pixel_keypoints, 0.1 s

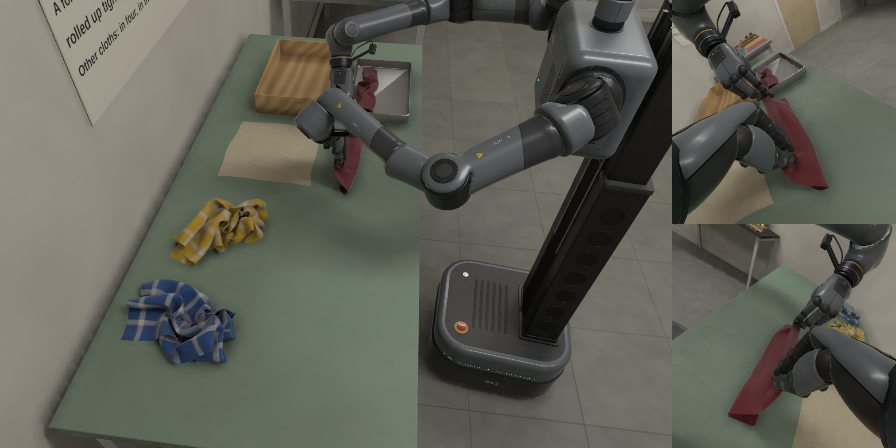R 41 -317 1463, 17 68 71, -18 73 -66, 0, tips 16 37 125, 24 50 125, 6 48 125, -14 43 56. L 13 -181 1353, 16 68 72, -16 73 -66, 0, tips 16 -37 124, 24 -51 125, 6 -48 125, -14 -43 57. Base. Camera 963, 1 -68 -73

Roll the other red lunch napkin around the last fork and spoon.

R504287504511337504509343504t503528489i499485494m500488493r500500500 L493347504500405504501398503t504473489i499514494m500511493r500500500 B500500500
